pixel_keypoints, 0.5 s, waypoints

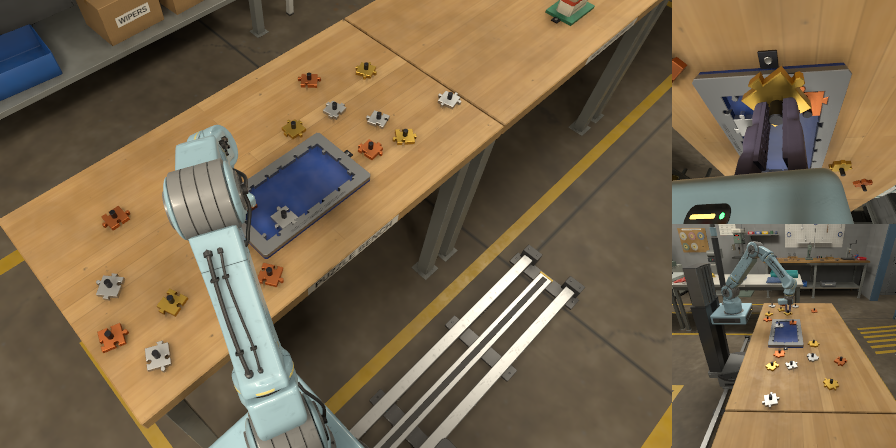R -243 -38 1183, -1 55 83, -78 -52 34, 13. Base. Camera 1060, 1 -55 -84

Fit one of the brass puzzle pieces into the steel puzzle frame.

R404416520413470519410461518 B500500500
